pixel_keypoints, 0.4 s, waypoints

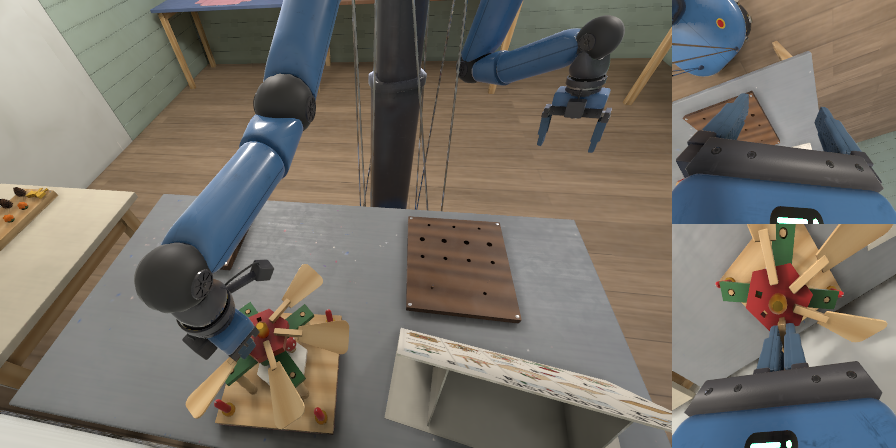R -154 199 512, 10 63 77, 82 39 -42, 9. L 559 -199 757, 17 76 62, 77 29 -57, 94. Base. Camera 721, -8 -65 -76

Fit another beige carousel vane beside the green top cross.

R378638505402676501411685509 L743302501 B500500500
